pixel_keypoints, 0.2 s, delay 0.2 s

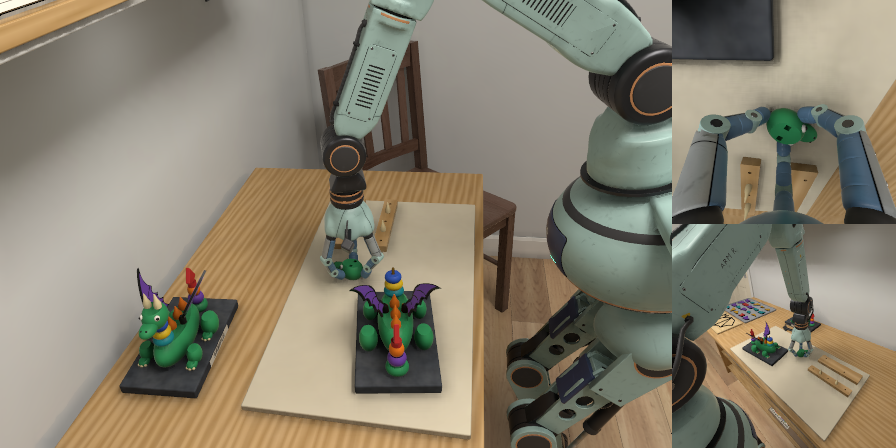R 33 84 1073, 8 84 54, -84 -23 49, 36, tips 0 -26 146, 23 13 146, -23 13 146. Base. Camera 684, -8 -84 -54

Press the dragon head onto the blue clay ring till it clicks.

R515453448528545450513532451t500519492i477487487m523488488 B500500500
